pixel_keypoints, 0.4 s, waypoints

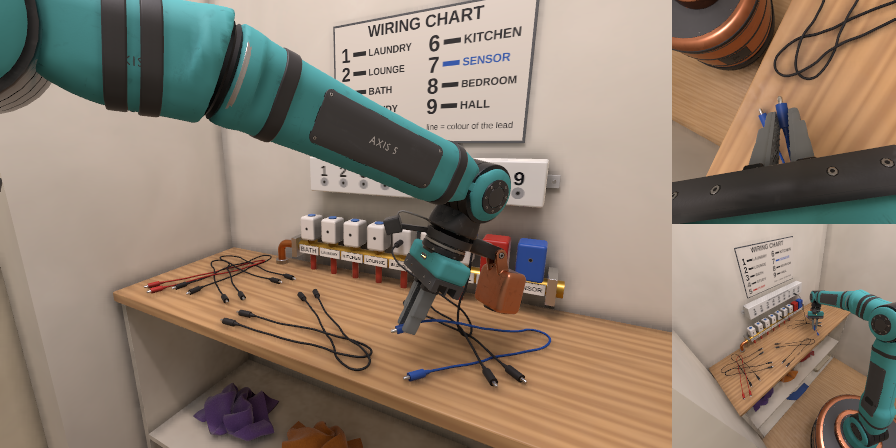R 113 153 568, -37 91 17, -16 -24 96, 12. Camera 366, -2 -97 -25

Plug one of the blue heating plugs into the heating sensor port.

R639433343607553426612547402
